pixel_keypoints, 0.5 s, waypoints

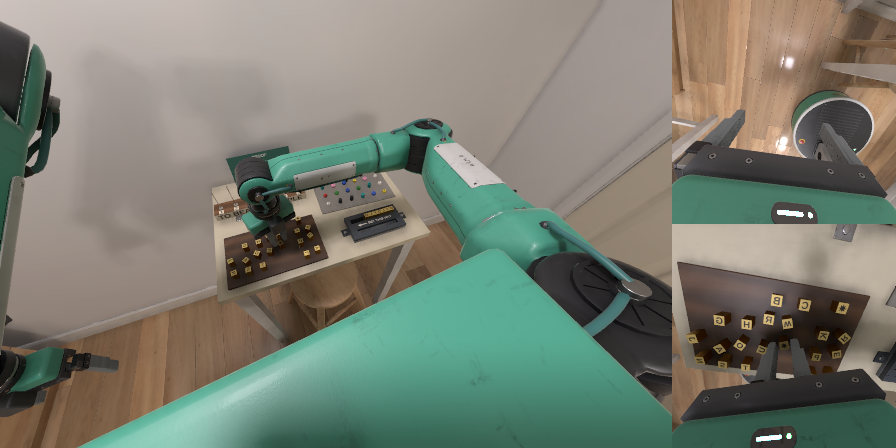R -156 39 608, 1 60 80, 77 -52 37, 20. L -503 303 432, 0 60 80, 91 -33 25, 110. Base. Head -24 53. Camera 561, 0 -60 -80

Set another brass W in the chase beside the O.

R428459481433504499446506470 L166728500279708500198759500 B500500500
